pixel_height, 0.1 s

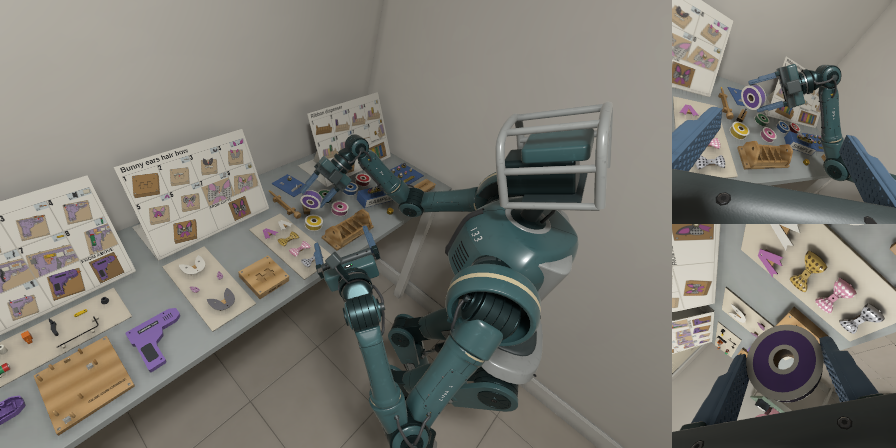R 7 705 900, -58 71 -39, 79 61 -7, 65. L 81 592 599, -17 7 98, 90 -39 18, 110. Base. Camera 894, 8 67 74, 99 -11 0

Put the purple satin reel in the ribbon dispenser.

R312196189500500500495 L341240302 B489473472
